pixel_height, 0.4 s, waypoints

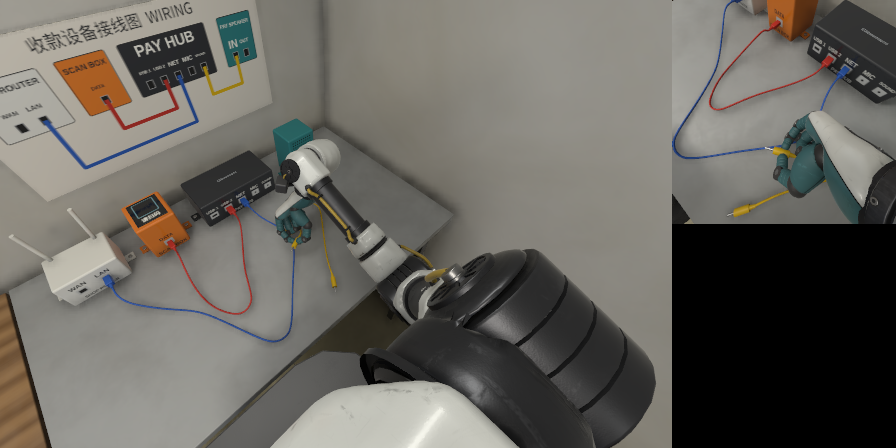R -88 609 405, 19 82 -55, -81 44 38, 1, tips 18 35 107, 19 56 108, 7 45 62, -10 43 56, -22 42 50. Base. Head -43 52. Camera 662, 1 79 61, 100 -1 0

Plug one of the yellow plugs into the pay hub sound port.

R294232058506551481499t500506497i501495497m500500501r500500500l500500500 B500500500
